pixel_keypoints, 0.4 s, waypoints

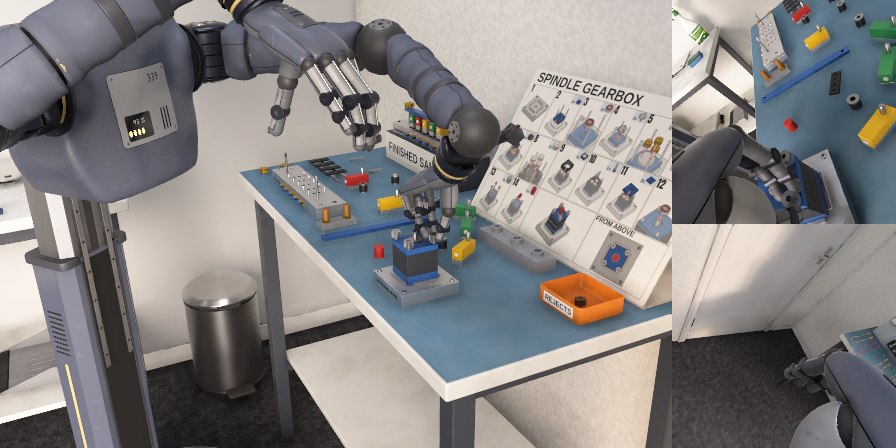R -15 -100 748, 5 92 38, 87 14 -47, 96, tips 15 -12 123, 21 106 124, 4 106 125, -13 107 122, -28 104 102. L 163 13 1169, 5 92 38, 55 30 -78, 8, tips 15 -33 124, 24 -55 126, 6 -57 125, -10 -43 56, -22 -42 51. Base. Camera 575, -5 -92 -38

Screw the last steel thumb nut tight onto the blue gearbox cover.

R478185500 L596404499607510500587504497t500504500i499496500m500496500r500500500l500500500 B500500500
